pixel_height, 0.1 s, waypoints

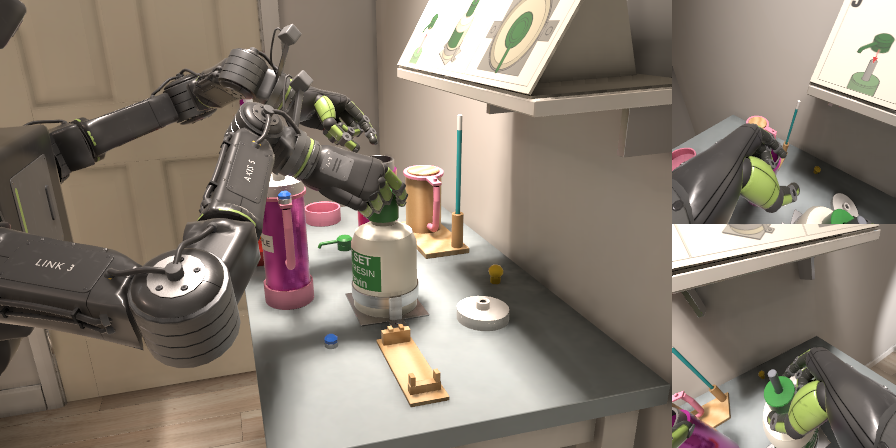R 55 261 819, 40 67 62, 84 0 -54, 31, tips 14 15 124, 15 77 125, 6 44 64, -9 41 57, -22 41 52. L 34 199 937, 61 67 -42, -57 1 -82, 24, tips 15 -20 124, 15 -75 125, 6 -43 74, -10 -40 66, -21 -39 60. Base. Camera 446, -2 34 94, 100 5 0

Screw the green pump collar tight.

R382197184499478501506t501495500i501506500m500499505r500500503l500500502 L361140247500500500501t500500500i500500500m500500500l501500499 B500500500
